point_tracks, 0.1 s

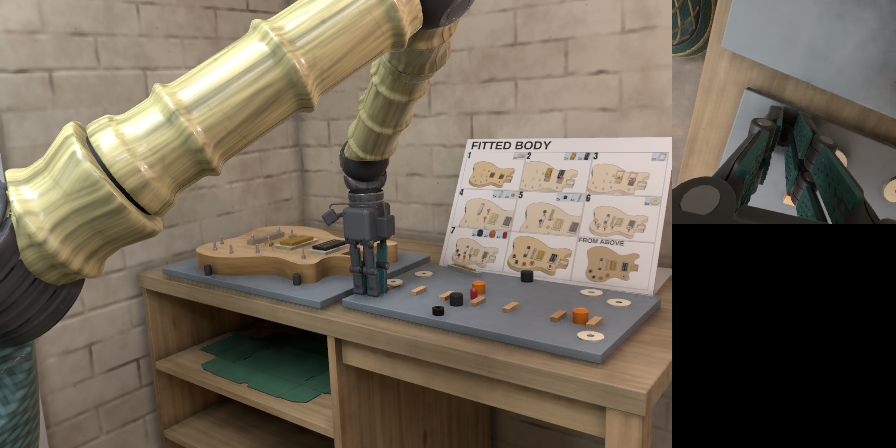R 63 110 1172, 6 98 20, 58 -20 79, 15. Camera 1257, -6 -98 -20
0: (366.2, 218.9, 1.148)
1: (364.2, 285.6, 1.158)
2: (374.4, 280.5, 1.186)

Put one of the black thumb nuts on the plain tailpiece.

0: (365.4, 213.1, 1.146)
1: (365.6, 278.9, 1.162)
2: (371.6, 276.0, 1.178)
